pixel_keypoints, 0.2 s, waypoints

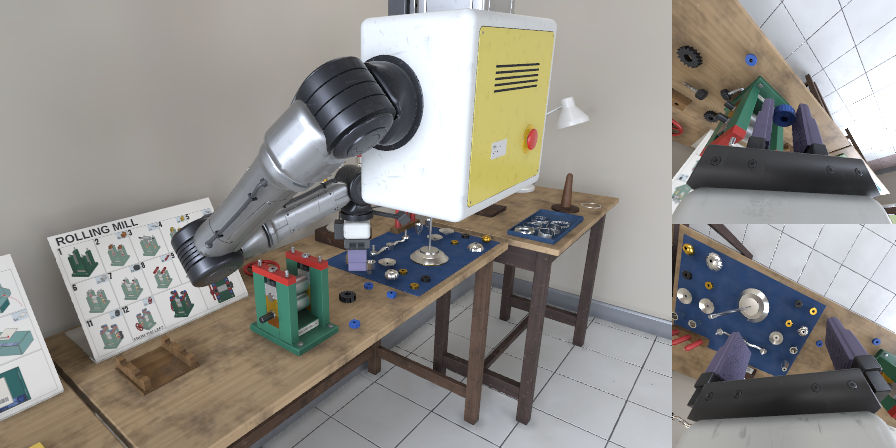R 245 -143 1338, 39 88 25, -12 32 -94, 94. L 47 82 1028, 3 94 33, -5 33 -94, 26. Base. Camera 625, -2 -95 -32

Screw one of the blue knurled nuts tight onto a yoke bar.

R570364500 L508445509509526520508521496 B500500500
